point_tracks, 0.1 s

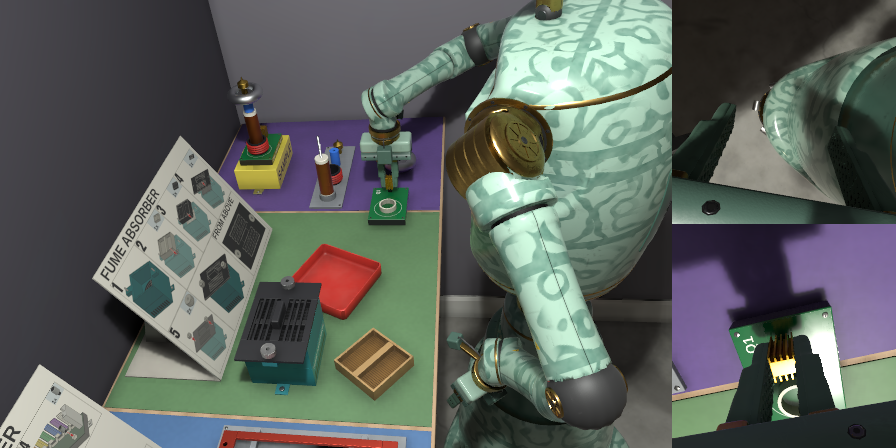R 125 -100 1461, 13 76 63, 98 1 -21, 16. L 265 334 1244, -11 48 87, 85 -41 33, 71. Base. Camera 1750, -13 -76 -64
0: (384.4, 136.7, 1.385)
1: (380.6, 180.4, 1.464)
2: (396.1, 180.3, 1.457)
10: (487.0, 374.2, 1.140)
11: (485.5, 379.3, 1.259)
12: (449.9, 402.1, 1.229)
base: (0.000, 0.000, 0.000)

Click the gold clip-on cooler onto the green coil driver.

0: (384.4, 138.0, 1.387)
1: (384.1, 181.5, 1.465)
2: (392.6, 181.5, 1.461)
10: (487.2, 374.3, 1.140)
11: (485.6, 379.4, 1.259)
12: (450.0, 402.2, 1.229)
